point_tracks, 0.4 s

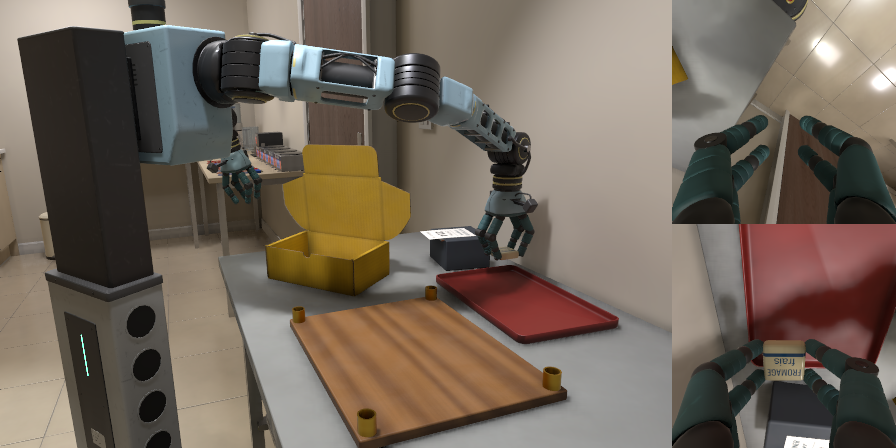R 367 56 1106, 4 97 24, -95 11 -28, 40, tips 19 -28 131, 19 29 131, -19 28 131, -19 -28 131. L -254 -77 1428, 24 91 33, -79 -1 61, 32, tips 19 24 131, 19 -24 131, -19 -24 131, -19 24 131. Base. Camera 401, -4 -97 -24
0: (505.8, 194.4, 1.077)
1: (515.1, 246.9, 1.114)
2: (491.4, 250.2, 1.098)
3: (0.019, -0.028, 0.131)
4: (0.019, 0.029, 0.131)
5: (-0.019, 0.028, 0.131)
6: (-0.019, -0.028, 0.131)
10: (231.6, 154.9, 1.388)
11: (238.6, 195.9, 1.443)
12: (251.2, 195.5, 1.412)
13: (0.019, 0.024, 0.131)
14: (0.019, -0.024, 0.131)
15: (-0.019, -0.024, 0.131)
16: (-0.019, 0.024, 0.131)
base: (0.000, 0.000, 0.000)

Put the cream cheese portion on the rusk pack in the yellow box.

0: (486.4, 181.0, 1.047)
1: (493.4, 235.4, 1.084)
2: (476.0, 238.5, 1.068)
3: (0.019, -0.019, 0.129)
4: (0.019, 0.015, 0.128)
5: (-0.019, 0.015, 0.128)
6: (-0.019, -0.015, 0.128)
10: (231.6, 154.9, 1.388)
11: (238.6, 195.9, 1.444)
12: (251.3, 195.5, 1.411)
